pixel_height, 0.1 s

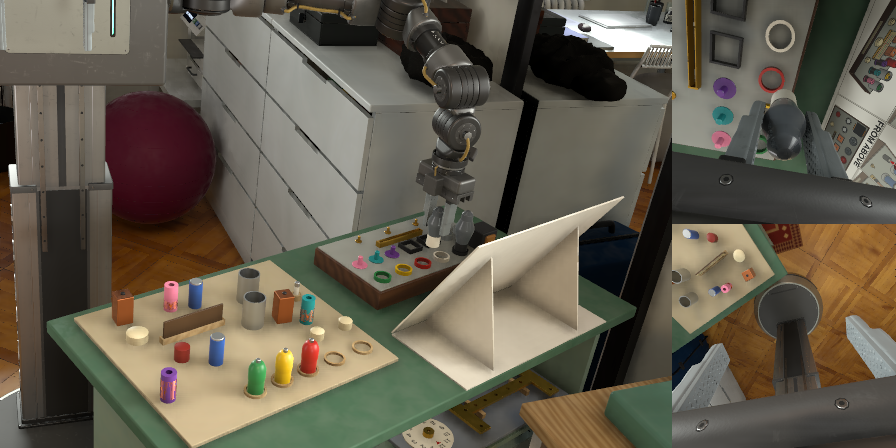R -385 416 1298, 0 100 0, -94 0 -34, 110. L 296 777 1554, 0 100 0, 64 0 -77, 35. Base. Camera 925, 6 46 89, 99 -12 0

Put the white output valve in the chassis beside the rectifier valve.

R045040509 L445221137500500499465 B500500500
